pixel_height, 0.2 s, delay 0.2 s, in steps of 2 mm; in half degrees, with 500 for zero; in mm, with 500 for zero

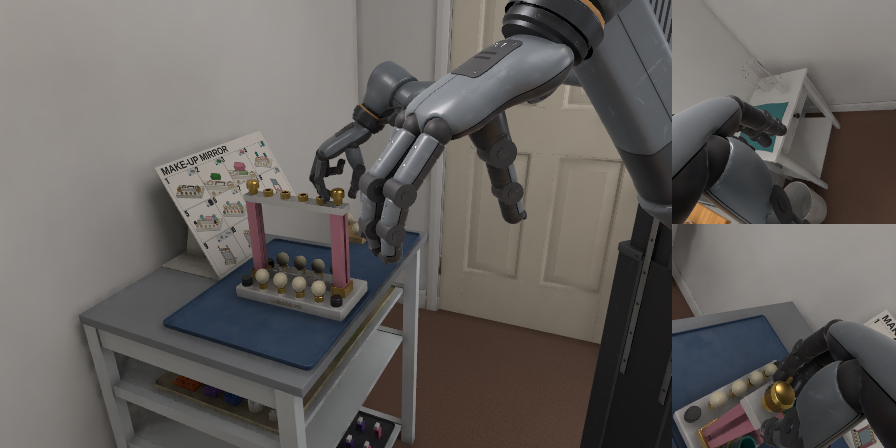R -6 311 911, 0 100 1, -100 0 -3, 32, tips 17 23 124, 26 73 126, 6 70 124, -13 40 67. L 80 147 356, 0 100 0, 96 0 28, 96, tips 17 13 122, 29 -106 123, 6 -107 125, -18 -107 121. Camera 1346, -2 38 92, 100 4 0

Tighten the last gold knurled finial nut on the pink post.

R338191517499410500501t500500500i500498499m500501500r500500500 L444219599500500500500
